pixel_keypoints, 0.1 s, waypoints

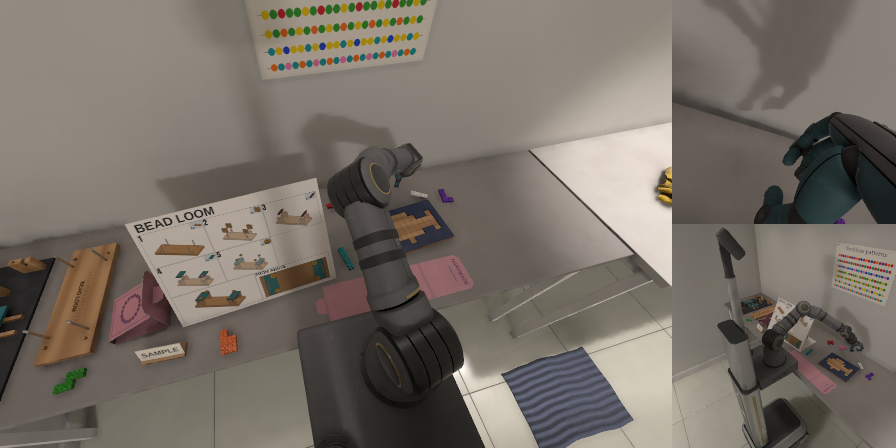R 213 -148 915, 0 57 82, 36 -77 54, 14, tips 14 21 90, 14 58 91, 5 37 63. Base. Camera 724, 0 -58 -82

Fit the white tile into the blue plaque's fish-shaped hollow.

R586391482576440480578427487t500500500i500500500m500499500 B501499500
